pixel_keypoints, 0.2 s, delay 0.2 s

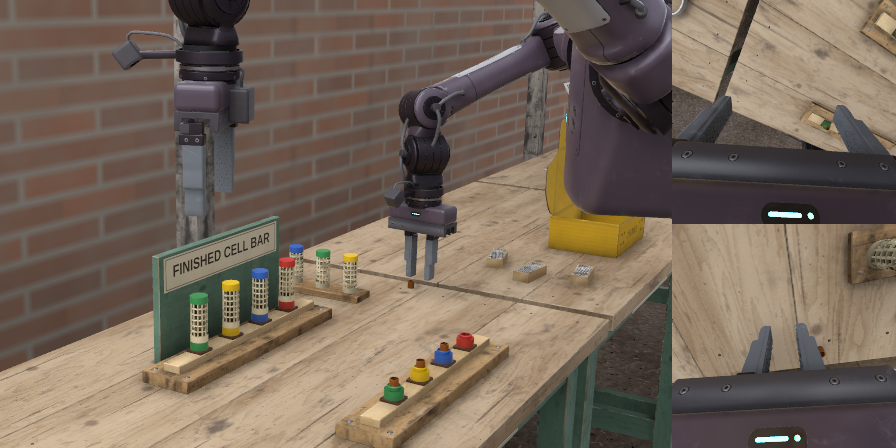R 147 82 1767, -3 97 23, -82 -15 55, 25. L -134 -34 1082, -2 97 24, 13 -23 96, 110. Base. Camera 549, 2 -97 -24

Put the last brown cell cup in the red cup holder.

R578463536586562536564556535 L374284500 B500500500
